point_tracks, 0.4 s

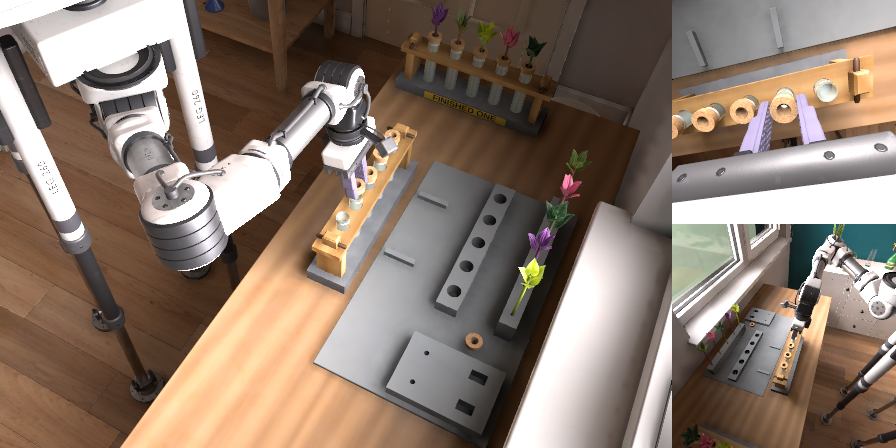R 37 -70 1215, 14 66 74, -46 71 -54, 29. Base. Camera 1880, 1 -60 -80
0: (347.0, 133.4, 1.126)
1: (361.4, 174.8, 1.228)
2: (349.4, 193.1, 1.202)
base: (0.000, 0.000, 0.000)

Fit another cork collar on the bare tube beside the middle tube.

0: (347.7, 141.0, 1.142)
1: (360.7, 182.1, 1.243)
2: (349.8, 198.8, 1.219)
